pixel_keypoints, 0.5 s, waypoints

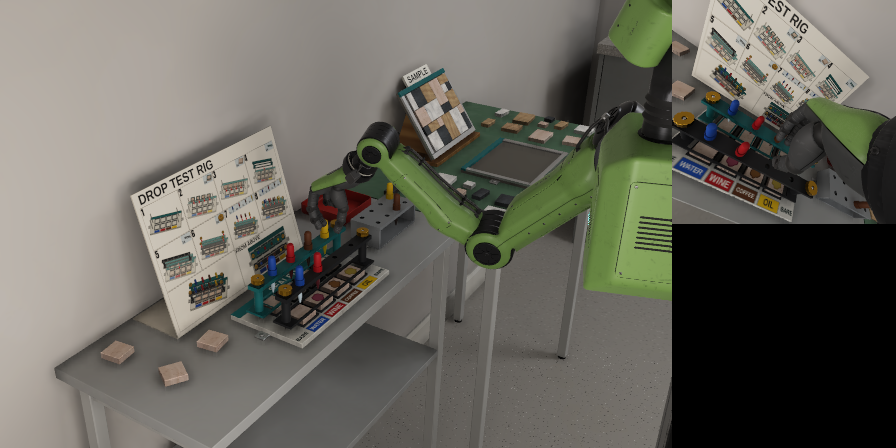R -14 0 1713, 1 88 47, -82 -27 51, 24, tips 15 27 125, 24 66 125, 7 67 126, -10 40 66. Base. Camera 972, 0 -88 -47

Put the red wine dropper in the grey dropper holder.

R481466491492549492470540491t500500500m500500500r500500500 B500500500
